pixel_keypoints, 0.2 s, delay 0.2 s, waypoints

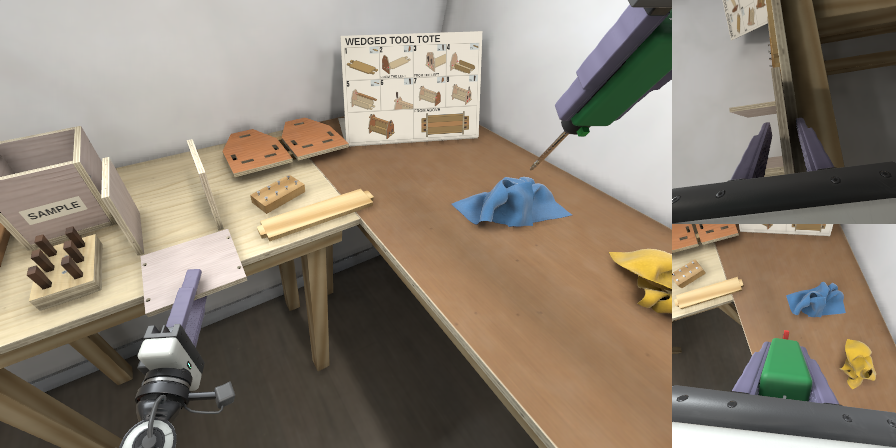R 281 -130 352, 0 41 91, 100 1 -1, 42. L -257 112 597, -7 -68 73, 0 73 68, 40. Base. Head 0 43. Camera 497, 0 -73 -68

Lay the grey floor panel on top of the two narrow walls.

R864147494731320497778321497 L342677504362590481359581527 B500500500 E501500
